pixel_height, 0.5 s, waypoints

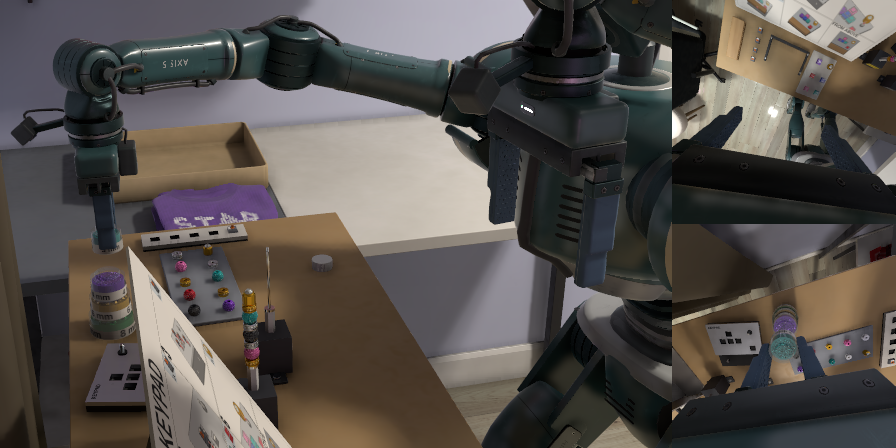R -286 514 1100, 1 100 -1, -19 2 98, 36. L 160 325 685, 0 100 0, -39 0 92, 110. Base. Camera 654, 0 42 91, 100 0 0

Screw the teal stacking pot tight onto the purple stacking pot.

R095235136500488502491 L543235328
